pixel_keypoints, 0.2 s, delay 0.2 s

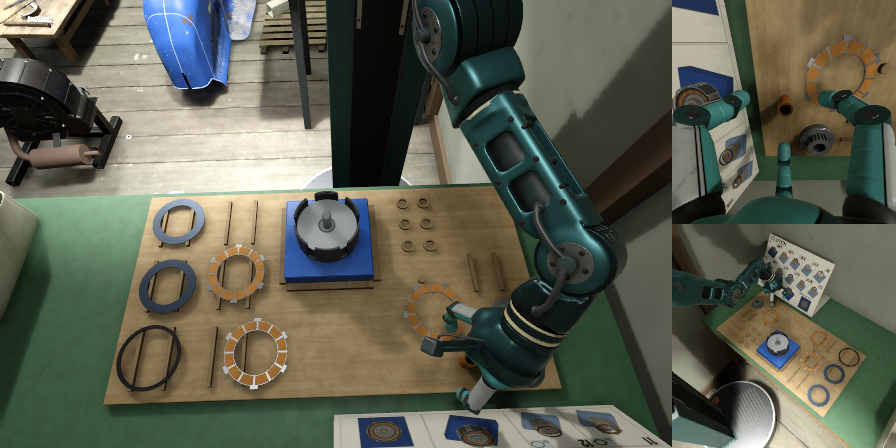R 203 193 530, 1 46 89, 47 -79 40, 89, tips 0 -53 153, 46 26 153, -45 26 152. Base. Camera 1450, -1 -46 -89

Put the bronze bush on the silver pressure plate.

R671676507626749507649649503t500504500i497498500m503498500 B500500500
